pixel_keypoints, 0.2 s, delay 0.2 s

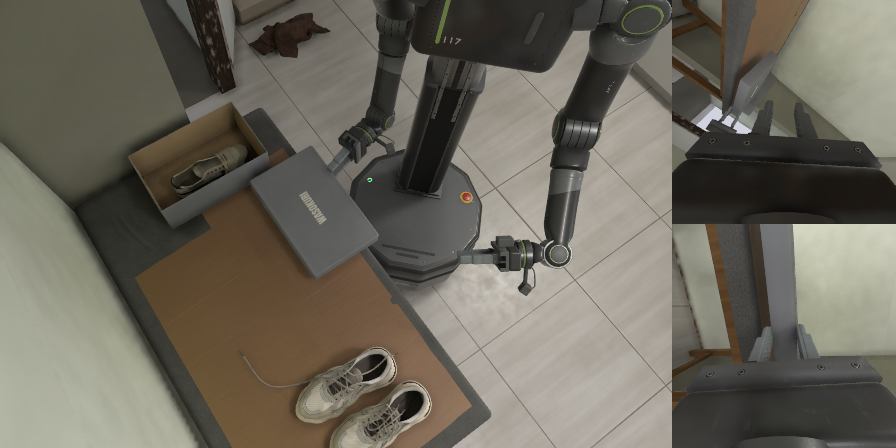R -9 -145 1499, -64 74 -20, -7 -32 -95, 34. L 302 79 1305, -99 5 9, -8 20 -98, 30. Camera 1381, 2 -38 -92

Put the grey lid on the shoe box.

R523372499496424496495414501 L677545500
